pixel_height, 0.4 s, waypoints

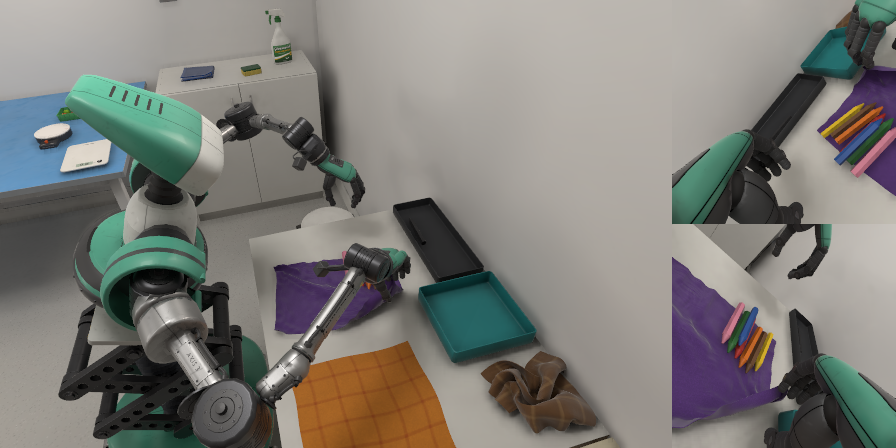R 81 720 665, 27 96 3, 17 -7 98, 44, tips 15 17 124, 21 76 126, 4 76 126, -13 77 122, -28 79 109. L -17 675 935, 0 100 0, -99 0 12, 40, tips 15 -19 124, 21 -75 126, 4 -74 125, -13 -75 122, -28 -77 110. Base. Camera 802, -3 63 78, 100 5 0

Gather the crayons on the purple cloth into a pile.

R372266120504548529500t500500500i500500500m500500500r500500500l500500500 L342201126500500500499t500500500i500500500m500500500r500500500l500500500 B500500500
